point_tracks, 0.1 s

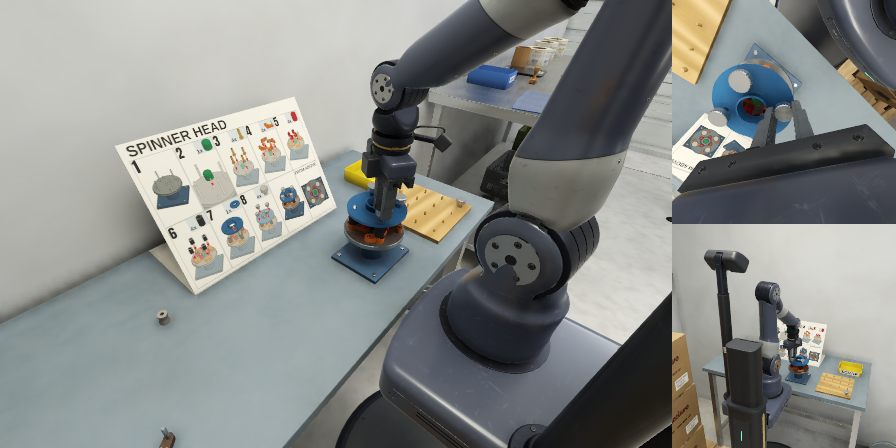R 88 -29 637, -3 80 60, 27 58 -77, 24. Base. Camera 1314, 3 -80 -60
0: (389.8, 148.2, 0.565)
1: (377.4, 201.2, 0.654)
2: (386.2, 214.0, 0.620)
base: (0.000, 0.000, 0.000)

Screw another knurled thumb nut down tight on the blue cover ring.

0: (389.6, 148.3, 0.565)
1: (382.3, 204.7, 0.645)
2: (380.9, 210.4, 0.629)
